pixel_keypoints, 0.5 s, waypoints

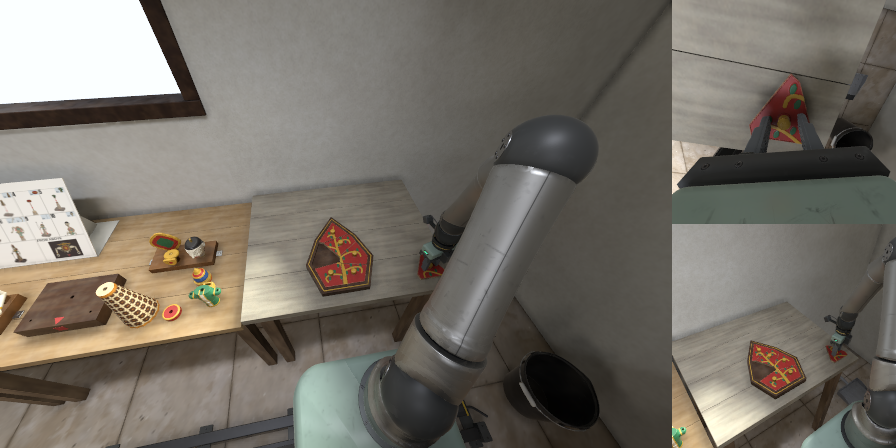R 326 140 819, 0 66 75, 90 -32 28, 38. Camera 733, 0 -66 -75

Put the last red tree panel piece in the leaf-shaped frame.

R604527498591559505595556492
